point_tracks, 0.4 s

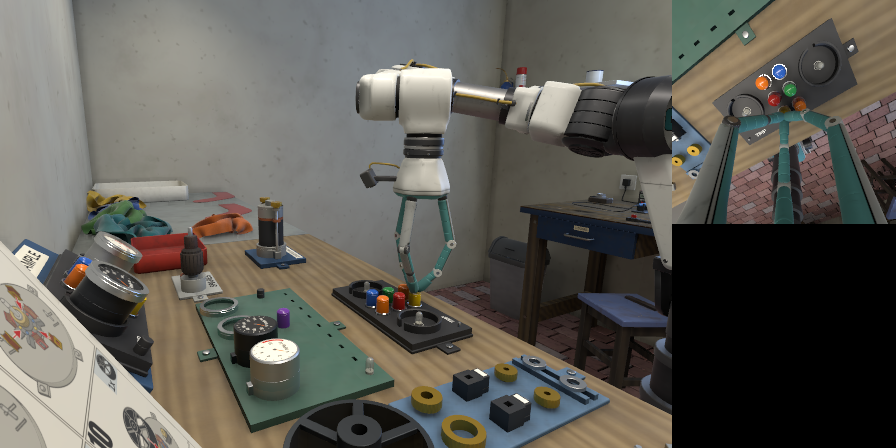R 129 98 651, -1 98 20, 57 -16 81, 0, tips 0 -6 200, 6 2 199, -4 3 199. Camera 1126, 1 -98 -20
0: (419.0, 210.3, 0.627)
1: (412.3, 285.3, 0.643)
2: (417.4, 281.8, 0.659)
3: (0.000, -0.006, 0.200)
4: (0.006, 0.002, 0.199)
5: (-0.004, 0.003, 0.199)

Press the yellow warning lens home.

0: (406.2, 204.4, 0.615)
1: (400.1, 281.1, 0.631)
2: (405.7, 277.5, 0.647)
3: (0.000, 0.001, 0.198)
4: (-0.005, -0.002, 0.197)
5: (0.005, -0.003, 0.197)
